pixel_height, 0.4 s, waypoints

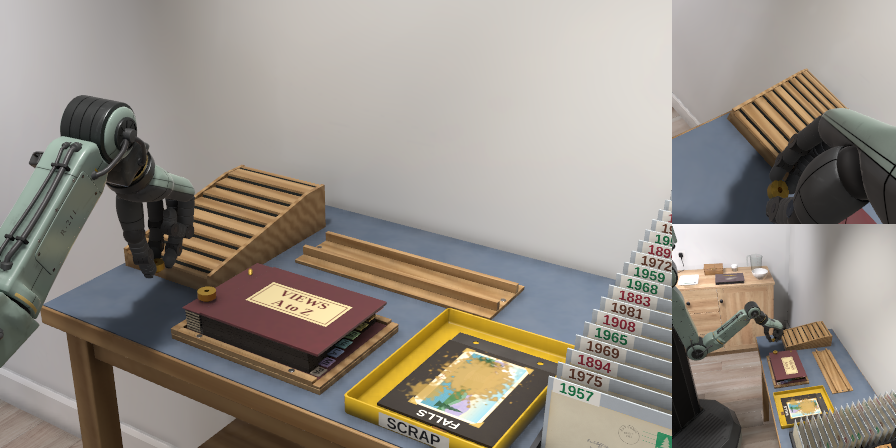R -257 589 1210, 0 100 0, 35 0 94, 14, tips 19 39 148, 31 73 150, 8 72 149, -14 51 67. Base. Camera 666, -1 41 91, 100 2 0

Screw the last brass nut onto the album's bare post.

R210253081500500500486t502513497i498493498m500495498r500500500 B500500500
